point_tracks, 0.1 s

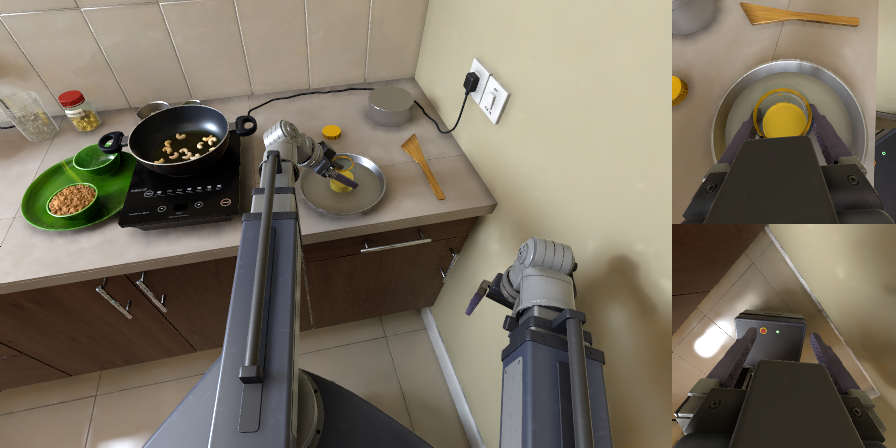R 326 204 724, 0 62 78, 83 43 -34, 80. L 26 -128 911, 59 21 78, 48 69 -55, 67. Camera 1508, 0 -62 -78
0: (513.4, 293.5, 0.630)
1: (467.3, 307.8, 0.741)
2: (514.4, 333.0, 0.707)
10: (316.5, 158.2, 0.817)
11: (353.3, 184.8, 0.887)
12: (337.1, 164.8, 0.934)

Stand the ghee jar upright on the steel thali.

0: (513.4, 293.5, 0.630)
1: (467.3, 307.7, 0.741)
2: (514.4, 332.9, 0.707)
10: (316.6, 158.4, 0.817)
11: (354.7, 186.6, 0.884)
12: (336.0, 163.6, 0.939)
